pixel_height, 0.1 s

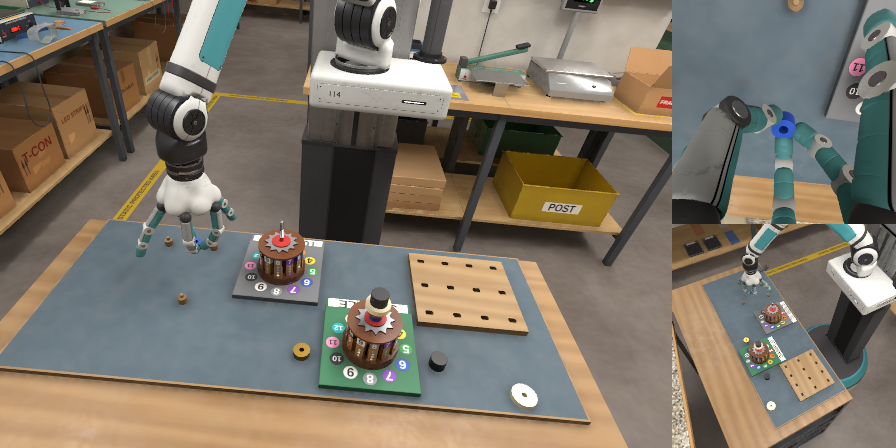R -222 523 604, -1 100 0, 67 0 -74, 15, tips 0 -16 146, 95 -31 143, 9 12 146, -9 12 147, -91 -30 144. Base. Camera 639, 5 60 80, 100 -8 0

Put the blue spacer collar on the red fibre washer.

R225224151501500499485t500512493i500500499m493491494r508491494l501500500 B500500500
